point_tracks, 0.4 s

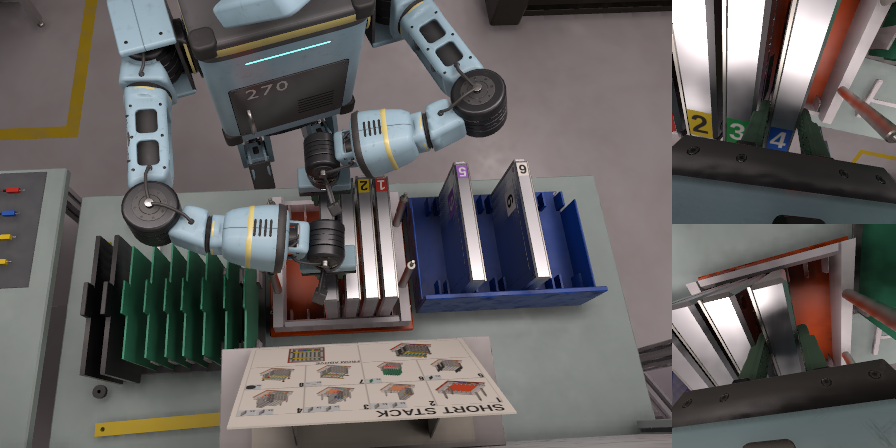R -14 108 1174, 2 36 93, -100 6 0, 35. L -23 -56 1238, 2 37 93, -100 6 0, 35. Base. Camera 2119, 1 -37 -93
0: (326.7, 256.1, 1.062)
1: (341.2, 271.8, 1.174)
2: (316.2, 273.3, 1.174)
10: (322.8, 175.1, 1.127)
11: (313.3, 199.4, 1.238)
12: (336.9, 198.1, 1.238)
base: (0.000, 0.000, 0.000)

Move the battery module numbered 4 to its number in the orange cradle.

0: (325.8, 254.9, 1.062)
1: (344.0, 270.8, 1.174)
2: (312.2, 272.7, 1.174)
10: (322.4, 174.5, 1.126)
11: (309.7, 199.1, 1.238)
12: (339.8, 197.4, 1.238)
